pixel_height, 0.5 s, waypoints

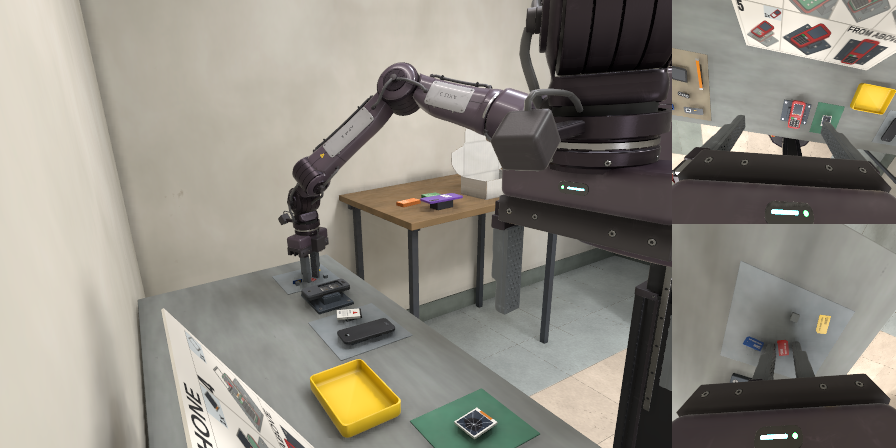R -97 451 1034, 0 100 0, 60 0 80, 24. L 165 172 272, 0 100 0, -52 0 85, 110. Base. Camera 466, -2 29 96, 100 7 0

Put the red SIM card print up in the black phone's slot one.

R311275013500499500491 L577325294 B500500500
